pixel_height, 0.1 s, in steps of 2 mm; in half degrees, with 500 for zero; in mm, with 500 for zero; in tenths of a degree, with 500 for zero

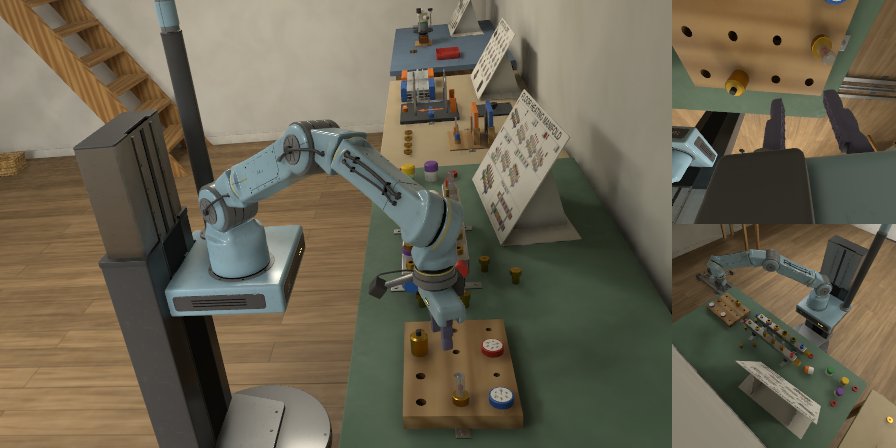R 96 626 857, 0 100 1, 19 1 -98, 40. Base. Camera 1591, -5 44 90, 99 11 0

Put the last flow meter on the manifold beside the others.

R442342476500484500500 B500500500
